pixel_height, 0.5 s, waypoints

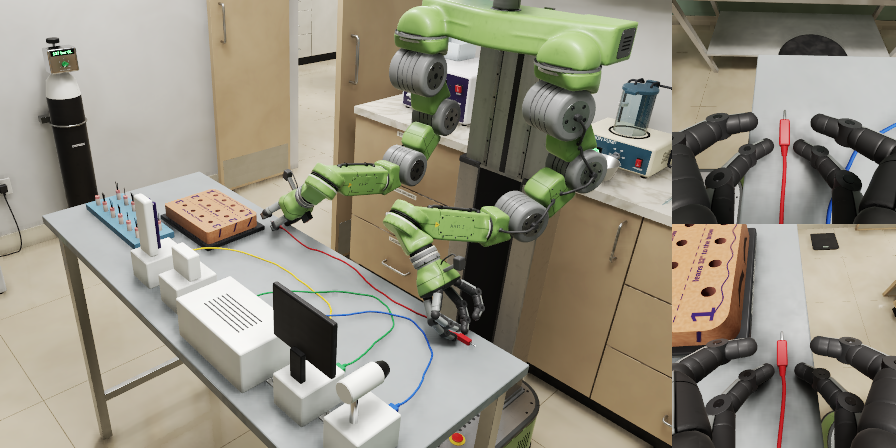R -131 770 1469, -48 69 54, 75 0 66, 44, tips 18 -30 131, 18 30 131, -18 18 146, -18 -18 146. L 282 771 1005, 47 69 -54, -75 0 -66, 44, tips 18 30 130, 18 -30 130, -18 -18 147, -18 18 146. Base. Camera 799, 1 47 88, 100 -3 0

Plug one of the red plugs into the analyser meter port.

R278218028500500500500t500500500i500500500m500500500r500500500 L461327028500500500500i500500500m500500500r500500500 B500500500
